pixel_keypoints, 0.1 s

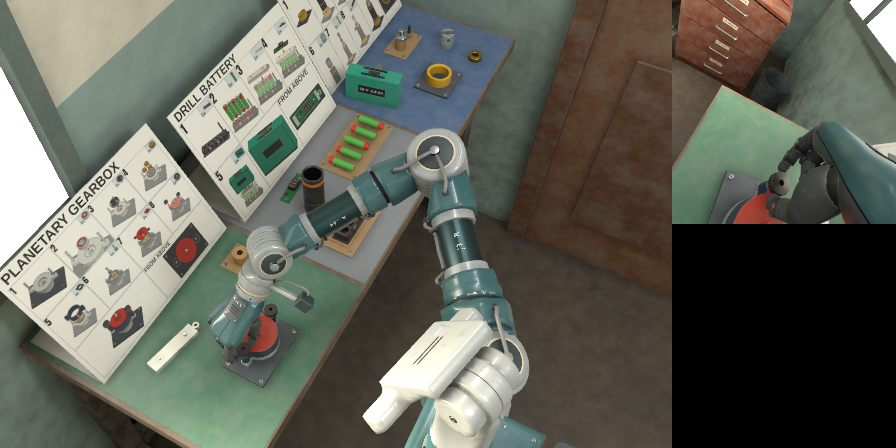R -173 232 1290, 0 58 81, -68 60 -43, 16, tips 15 25 124, 16 67 125, 7 45 63, -10 42 56, -22 42 51. Base. Camera 1265, -2 -59 -81

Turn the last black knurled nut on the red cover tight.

R398638502412670504401699498t500498500i500502500m500500500r500500500l501499500 B500500500
